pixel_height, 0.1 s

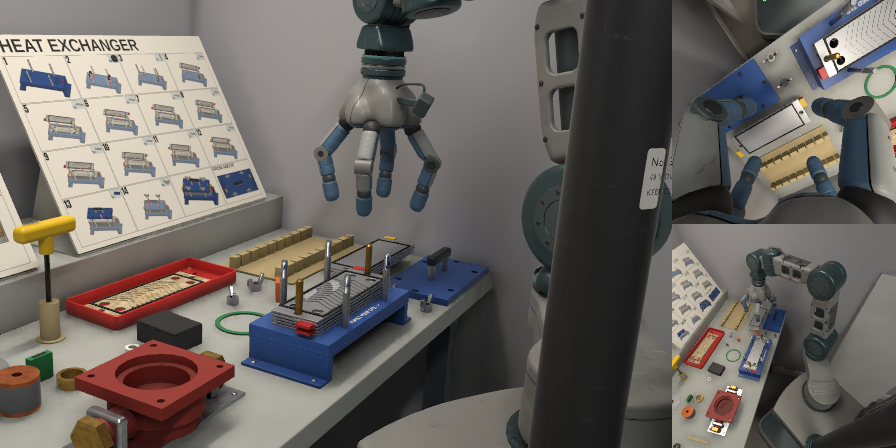R 65 232 1034, 0 100 -1, -96 0 27, 99, tips 0 -59 158, 59 0 157, 0 60 157, -59 0 157. Base. Camera 369, 1 26 97, 100 -5 0

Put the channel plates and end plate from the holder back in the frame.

R384193124501467499499t500500500i500500500m500500500r500500500 B500500500
